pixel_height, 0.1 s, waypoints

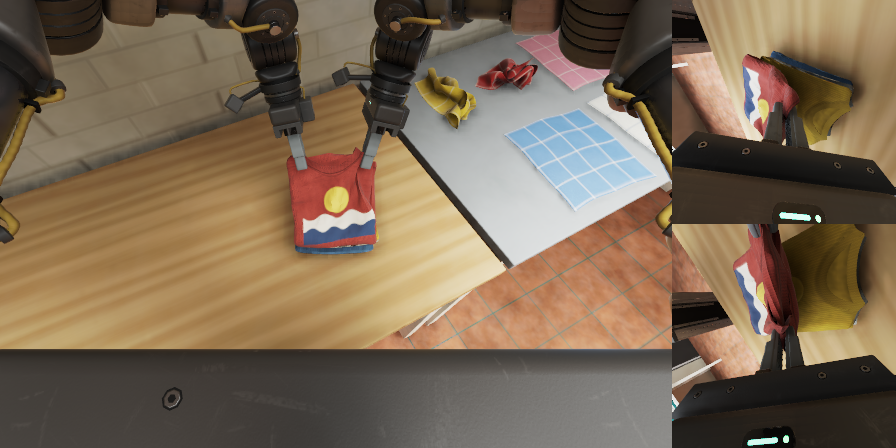R 59 473 412, -23 88 -41, -6 41 91, 6. L -67 474 410, 18 90 -39, -6 41 91, 7. Base. Head 0 60. Camera 644, 0 87 50, 100 0 0

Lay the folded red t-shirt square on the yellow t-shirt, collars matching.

R364161155500501500500 L301162155500501500499 B500500500 E499500
